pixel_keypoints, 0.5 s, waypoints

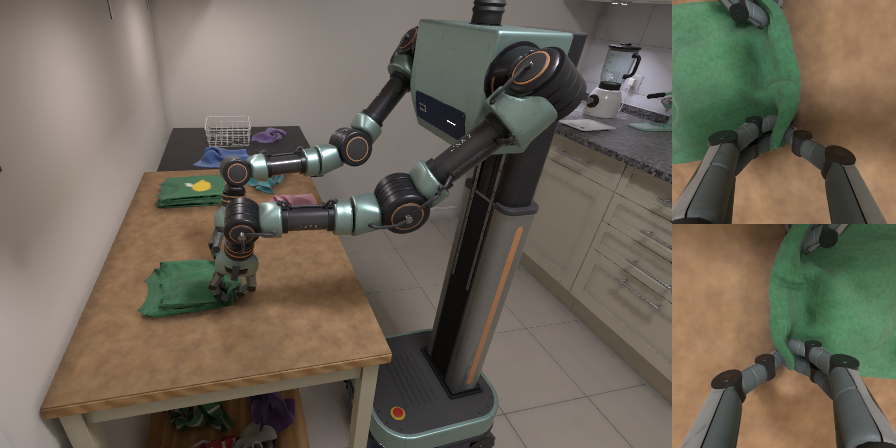R -276 95 1028, -11 97 23, -88 1 -48, 3, tips 0 -6 144, 12 12 147, -12 16 145. L -240 163 917, -25 72 65, 97 15 20, 3, tips 0 6 145, 12 -13 147, -12 -16 145. Base. Camera 632, 5 -86 -50

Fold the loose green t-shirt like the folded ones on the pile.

R388470479389538480383539484t500524485i500475489m500483493 L391534475391589473384588475t500475484i500526488m500518493 B500500500
